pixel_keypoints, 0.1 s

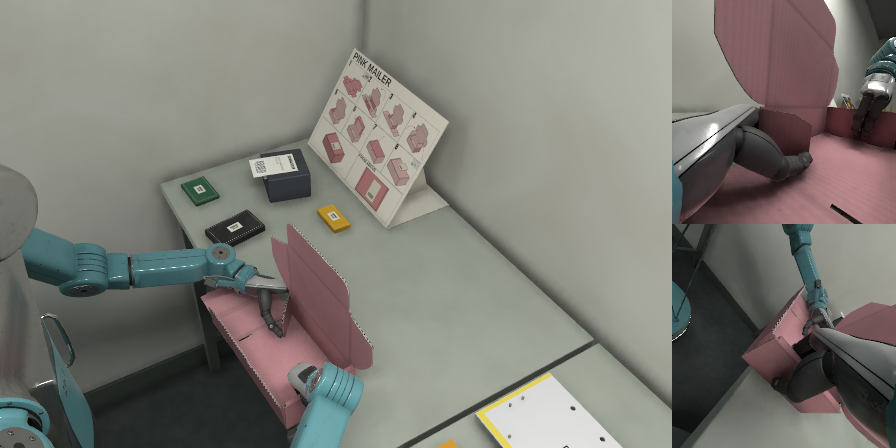R -42 329 1149, 14 67 73, -53 -57 63, 7, tips 16 39 122, 21 61 124, 4 62 124. L -92 216 1310, 38 90 -23, -89 42 17, 41, tips 35 -26 122, 21 -87 125, 4 -78 125. Base. Camera 1037, 0 -75 -66

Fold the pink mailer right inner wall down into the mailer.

R464720505479775506474763502t500499500i500501500m500501500 L433583506438671509468652507t480513503i500507500m500501500 B500500500
